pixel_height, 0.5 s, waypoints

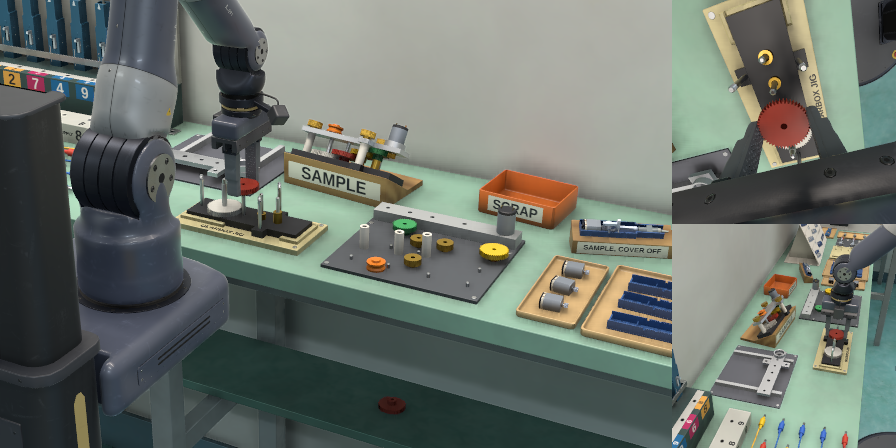R -140 707 1671, 0 100 0, -44 0 -90, 48. Base. Camera 782, 1 42 91, 100 -1 0

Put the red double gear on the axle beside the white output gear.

R242189062500500500490 B500500500
